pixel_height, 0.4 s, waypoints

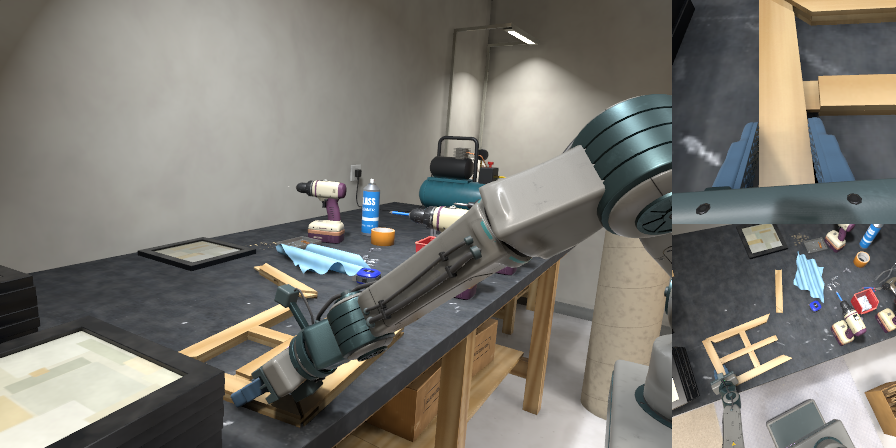R -114 384 642, -69 63 36, 46 0 89, 38. Base. Camera 402, 1 20 98, 100 -3 0

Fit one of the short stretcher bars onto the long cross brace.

R251388017500504500490 B500500500
